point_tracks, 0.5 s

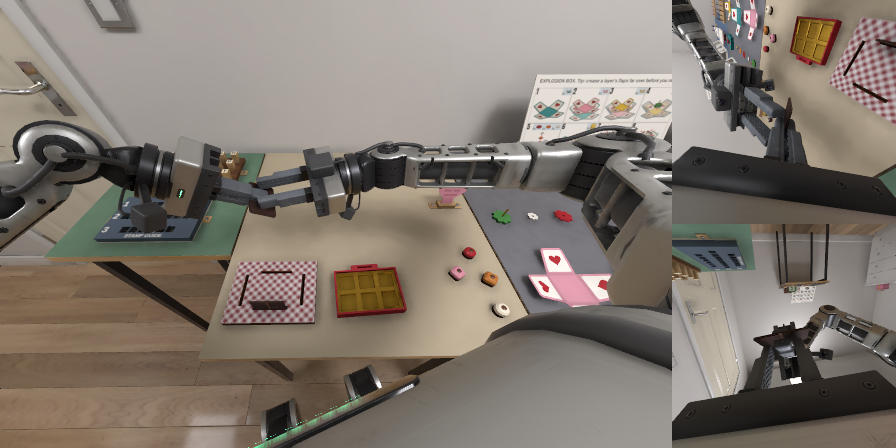R -114 -52 366, -97 22 -9, 23 84 -50, 30. L -129 -43 374, 76 16 62, -60 53 60, 2. Base. Head -20 50. Camera 1266, 0 -64 -77
0: (336.5, 176.5, 0.376)
1: (263.9, 179.6, 0.378)
2: (266.3, 203.2, 0.353)
10: (169.7, 176.1, 0.299)
11: (255.3, 200.9, 0.380)
12: (260.5, 193.0, 0.367)
base: (0.000, 0.000, 0.000)
head: (-0.347, 0.874)

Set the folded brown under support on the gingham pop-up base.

0: (346.9, 173.9, 0.377)
1: (273.2, 168.7, 0.388)
2: (278.8, 210.6, 0.344)
10: (169.6, 176.2, 0.299)
11: (255.5, 200.6, 0.380)
12: (260.2, 193.4, 0.367)
head: (-0.344, 0.874)
